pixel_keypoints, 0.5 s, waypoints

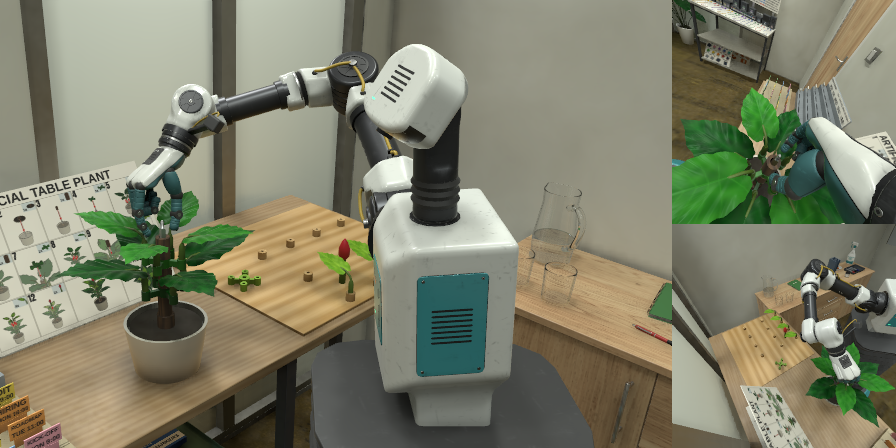R -309 4 1286, 10 97 20, -77 20 -60, 22, tips 15 21 125, 15 72 126, 7 44 74, -10 40 65, -22 40 59. Base. Camera 823, 6 -91 -40

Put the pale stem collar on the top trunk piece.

R335343505355437515343447511t500500500i500500500m500500500r500500500l501500501 B500500500
